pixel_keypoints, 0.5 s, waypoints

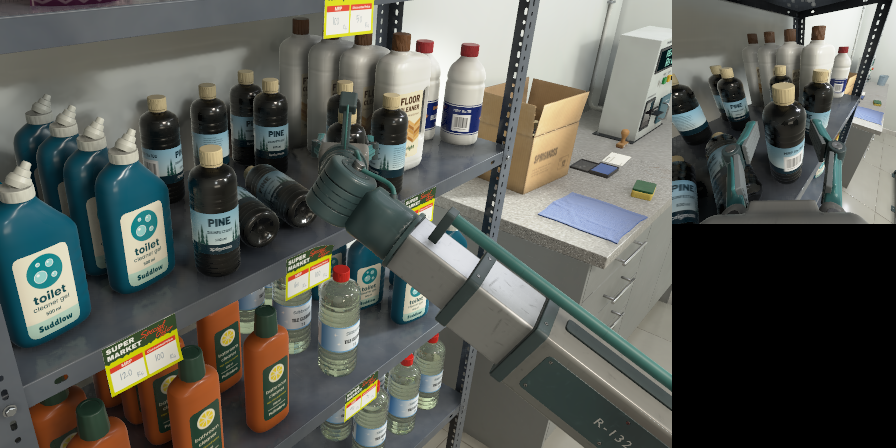R 15 -131 988, 4 -39 92, 100 4 -2, 64. Base. Camera 1756, 3 -89 -46

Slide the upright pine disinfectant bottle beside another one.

R575368515511367482546357521 B500500500
